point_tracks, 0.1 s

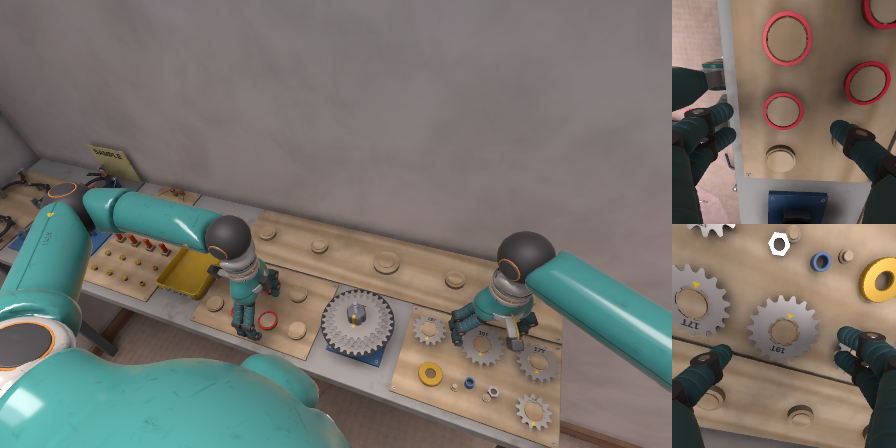R 274 197 713, 7 65 76, -100 5 5, 90, tips 0 -54 145, 12 53 147, -12 53 147. L -147 178 807, 11 67 74, 36 -72 59, 82, tips 0 49 146, 12 -51 147, -12 -50 147. Base. Camera 749, -10 -66 -74
0: (503.5, 298.9, 0.622)
1: (517.7, 331.1, 0.710)
2: (456.0, 333.4, 0.715)
3: (0.000, -0.054, 0.145)
4: (0.012, 0.053, 0.147)
5: (-0.012, 0.053, 0.147)
10: (246.9, 276.7, 0.718)
11: (274.3, 289.4, 0.837)
12: (250.6, 332.0, 0.776)
13: (0.000, 0.049, 0.146)
14: (0.012, -0.051, 0.147)
15: (-0.012, -0.050, 0.147)
base: (0.000, 0.000, 0.000)

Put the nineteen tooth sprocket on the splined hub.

0: (503.5, 298.9, 0.622)
1: (517.8, 331.1, 0.710)
2: (455.9, 333.4, 0.715)
10: (247.8, 278.2, 0.723)
11: (273.5, 293.2, 0.838)
12: (253.1, 330.0, 0.785)
13: (0.000, 0.046, 0.146)
14: (0.012, -0.040, 0.141)
15: (-0.012, -0.038, 0.139)
